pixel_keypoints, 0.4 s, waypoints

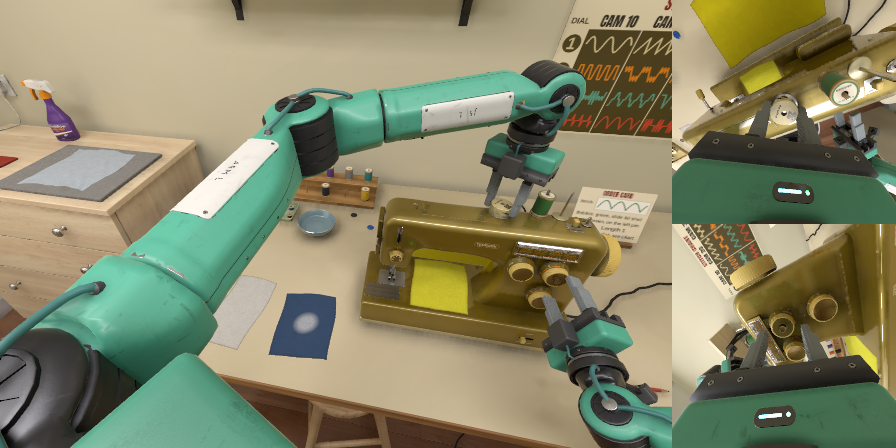R 400 124 567, 19 -62 76, -25 72 65, 50. L 316 -38 608, 1 78 63, 68 46 -57, 38. Base. Head 36 39. Camera 658, 0 -77 -63

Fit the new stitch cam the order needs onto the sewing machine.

R746701493738591496701619493 L687382501685483490645457509 B500500500
